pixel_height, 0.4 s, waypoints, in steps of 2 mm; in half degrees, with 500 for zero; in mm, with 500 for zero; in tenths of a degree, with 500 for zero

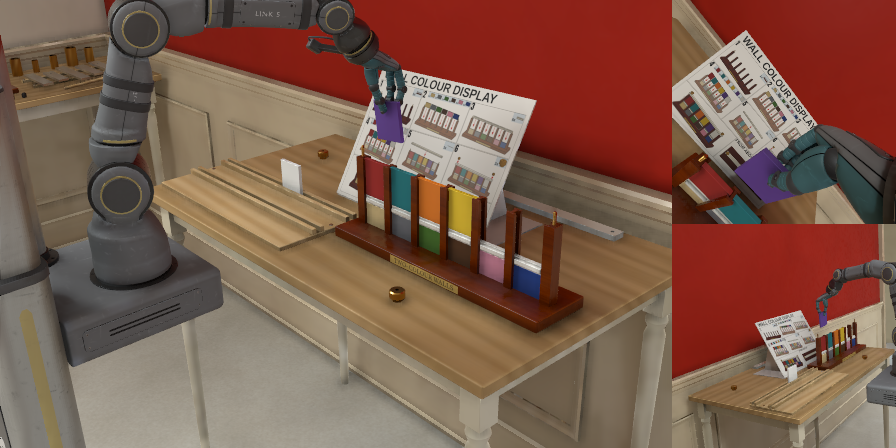R 73 407 1424, 8 100 -4, 78 -4 62, 4, tips 12 32 105, 18 49 106, 3 49 106. Base. Camera 1461, -2 41 91, 100 5 0

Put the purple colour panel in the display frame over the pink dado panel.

R417151512498500497496t499507498i500497499m500497499 B500500500
